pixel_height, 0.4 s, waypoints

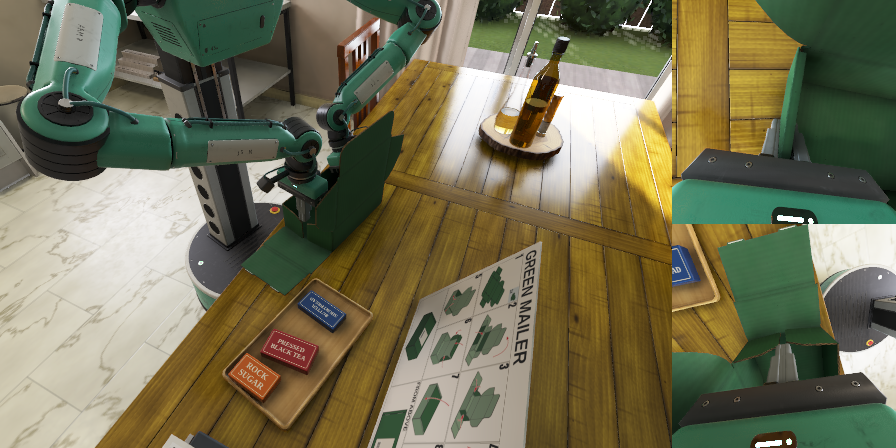R -68 599 633, 0 100 2, -79 -1 62, 0. L 69 664 822, 34 90 -27, -59 -1 -80, 13. Base. Camera 688, 1 70 71, 100 -1 0

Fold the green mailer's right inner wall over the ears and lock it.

R285225095519551503500 L357186024497500497487 B500500500
